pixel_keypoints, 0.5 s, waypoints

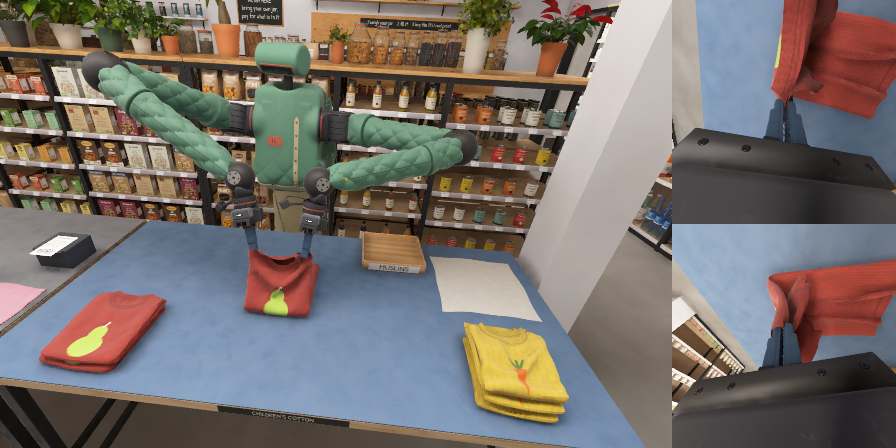R -243 70 936, 15 98 16, 8 -17 98, 2. L -90 85 925, -20 96 18, 7 -17 98, 4. Base. Camera 711, 5 -87 -49

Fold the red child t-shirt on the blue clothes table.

R422471616427525606429524595 L482479619474532598474533608 B500500500
